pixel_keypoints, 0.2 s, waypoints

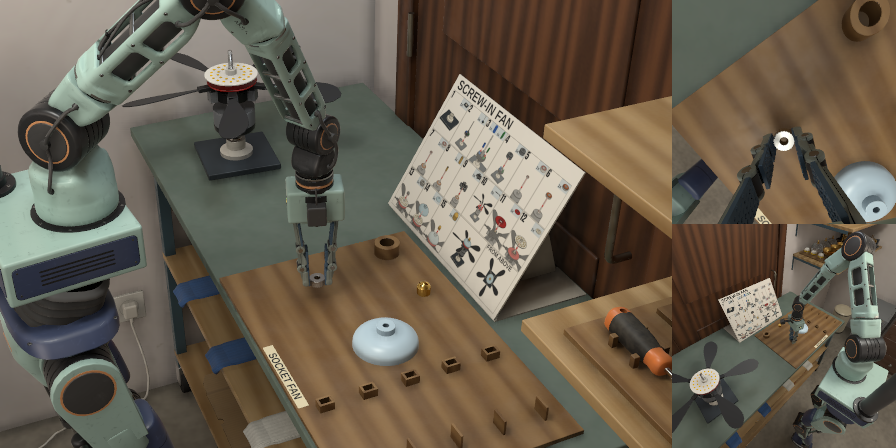R -33 85 1815, 1 84 55, 100 -6 7, 26. Base. Camera 1122, -1 -84 -54

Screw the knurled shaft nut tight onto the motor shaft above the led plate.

R471442509466529508477526510 B500500500
